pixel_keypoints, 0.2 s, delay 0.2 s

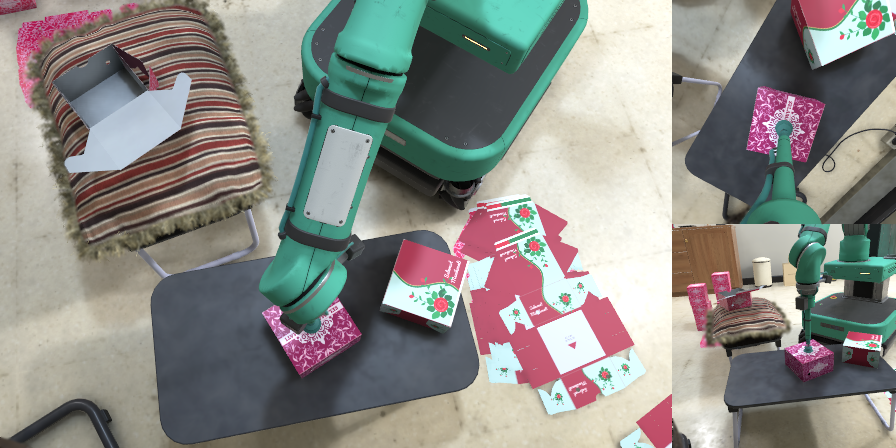R -41 168 970, -1 34 94, 83 53 -18, 0. Camera 1285, 1 -34 -94

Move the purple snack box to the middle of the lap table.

R472627495460633500489663492
